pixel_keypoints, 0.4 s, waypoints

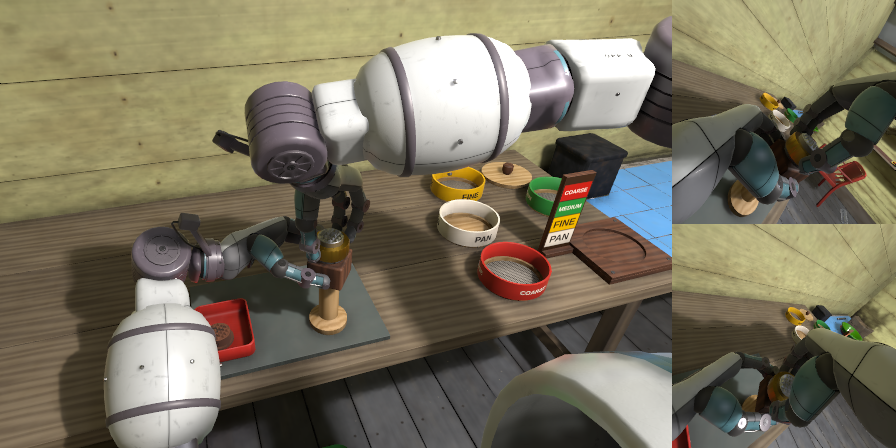R -11 23 716, -3 82 58, 57 -46 68, 50, tips 22 22 153, 30 92 155, 6 93 154. L -15 65 747, 91 39 -9, -31 54 -79, 52, tips 22 -21 153, 30 -92 155, 5 -93 154. Base. Camera 622, 1 -82 -58

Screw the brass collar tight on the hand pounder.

R493418500470528519514513483t500499500i500501500m500501500 L423515500484575508496543493t503468493i500522495m501512497 B500500500
